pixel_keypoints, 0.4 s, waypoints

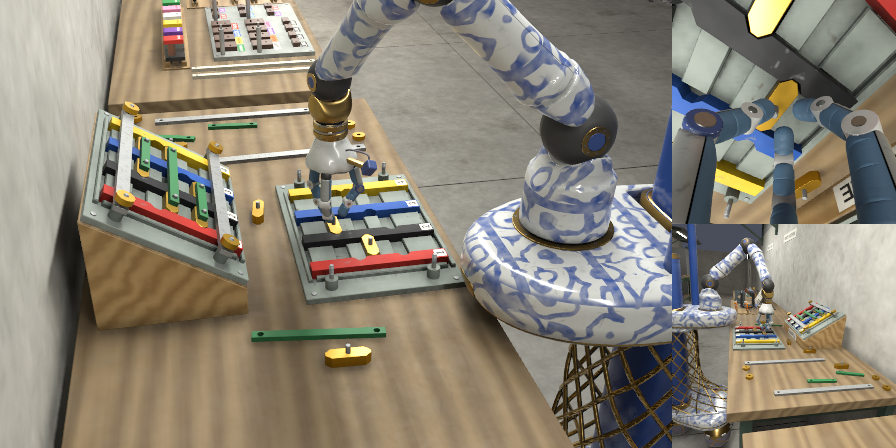R -6 -24 1465, 2 87 50, -96 15 -23, 19, tips 0 -17 146, 15 9 146, -15 9 146. Base. Camera 784, 0 -86 -51

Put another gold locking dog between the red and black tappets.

R500424393512516403491529391t500500500i500500500m500500500
